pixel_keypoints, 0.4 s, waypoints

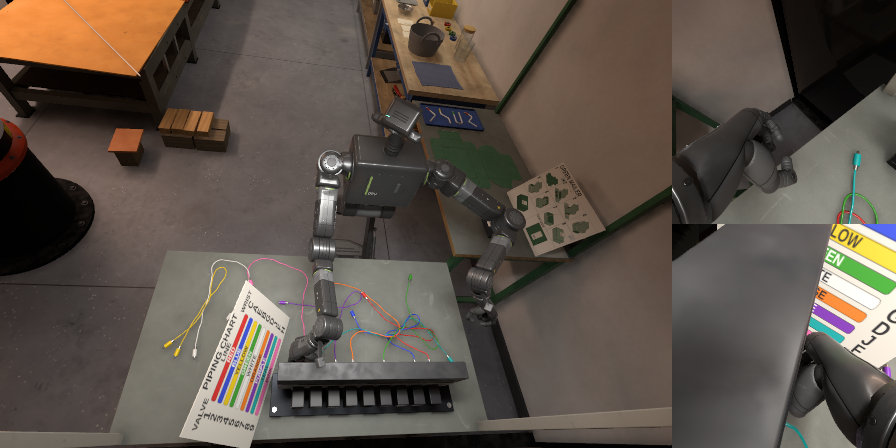R -113 493 1069, 8 81 57, -100 3 10, 2, tips 17 35 106, 18 57 108, 7 46 62, -10 43 56, -22 42 51. L 533 381 1179, -32 76 57, -94 -33 -10, 14, tips 17 -27 106, 17 -68 108, 6 -43 74, -10 -40 66, -22 -39 60. Base. Camera 2057, 15 -56 -81

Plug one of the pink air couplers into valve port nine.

R462676505468706505465707504t502514492i503486491m500500500r500499500l501499501 L656618500633645500641649500t500500500i500500500m500500500r500500500l500500500 B500500500
